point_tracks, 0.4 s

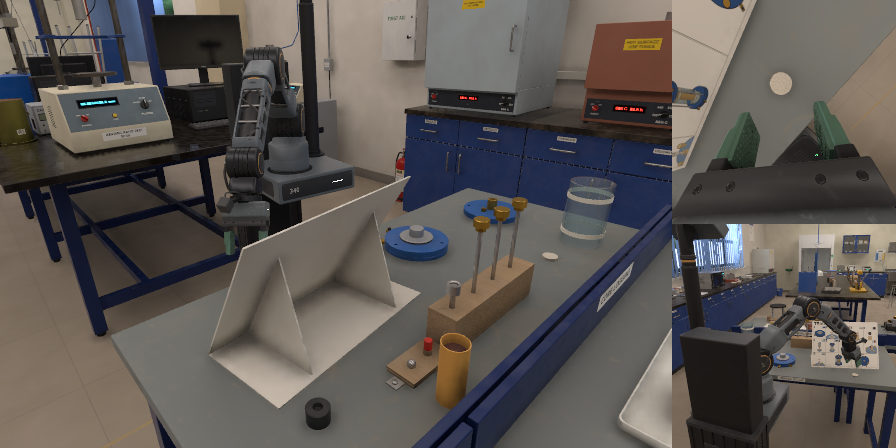R -197 55 924, 1 100 1, -100 1 2, 61. Base. Camera 1334, -3 -92 -39
0: (244.9, 193.6, 0.923)
1: (264.0, 247.6, 0.923)
2: (227.5, 248.1, 0.925)
base: (0.000, 0.000, 0.000)

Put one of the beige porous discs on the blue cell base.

0: (246.6, 225.5, 0.918)
1: (265.2, 280.1, 0.917)
2: (228.8, 280.1, 0.920)
